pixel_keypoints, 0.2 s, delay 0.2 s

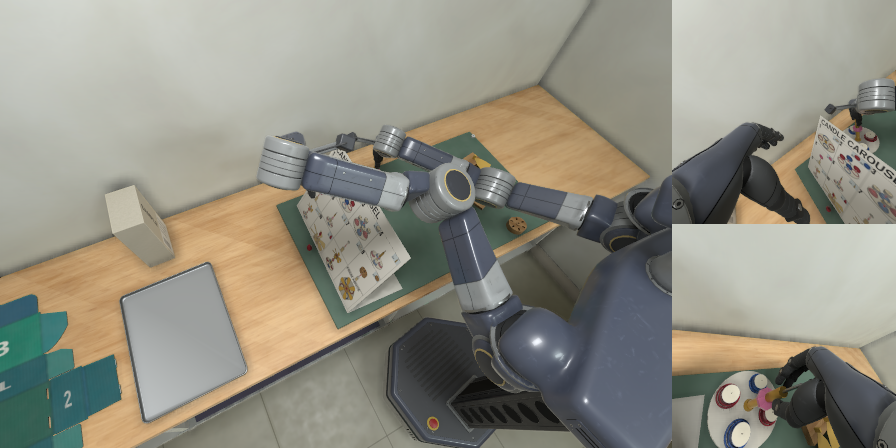R 136 -203 1083, -4 51 86, 20 -84 50, 18, tips 14 30 124, 24 63 125, 7 63 125, -10 43 56, -22 42 51. L -67 -117 723, 13 37 92, 27 88 -39, 96, tips 15 12 123, 21 -106 124, 4 -106 125, -13 -107 122, -28 -104 102. Base. Camera 981, 4 -51 -86

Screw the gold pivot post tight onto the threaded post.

R546365500542414497539397502t501499499i500501500m500501500r500498508l501498506 L454368500475452500462387500 B500500500
